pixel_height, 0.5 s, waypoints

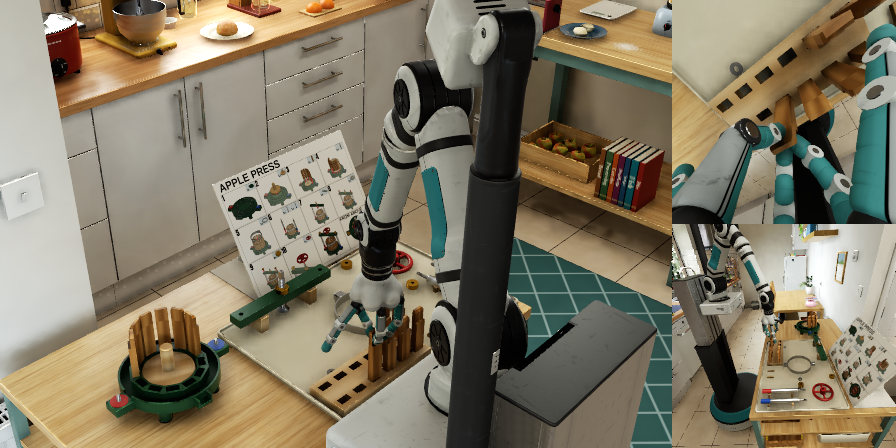R 77 1109 1396, 0 100 0, 71 0 -70, 6, tips 0 -10 146, 104 -34 137, 7 10 146, -6 9 147, -104 -34 136. Base. Camera 1251, 0 52 85, 100 0 0

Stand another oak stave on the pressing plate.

R349313196499437500494t500513492i492503506m494491494r507489493l512504508 B500500500
